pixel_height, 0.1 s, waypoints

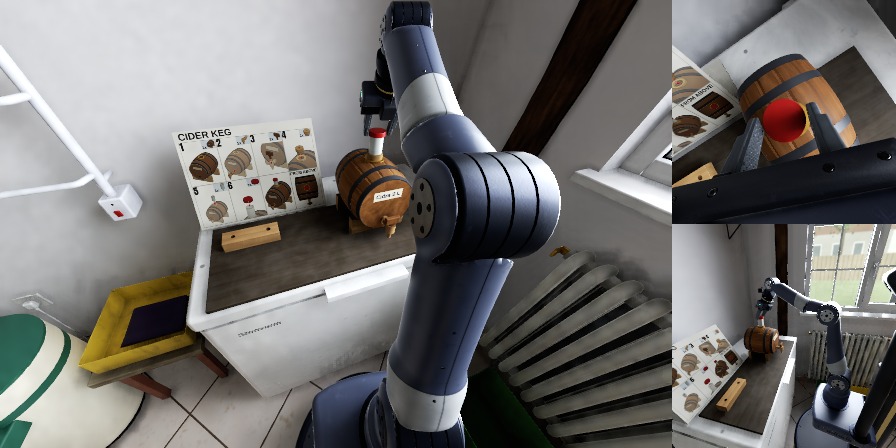R 108 205 592, -2 87 49, 100 0 4, 49. Base. Head -10 42. Camera 505, 0 67 74, 100 0 0

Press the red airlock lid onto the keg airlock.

R377129300500500500508 B500500500 E500496
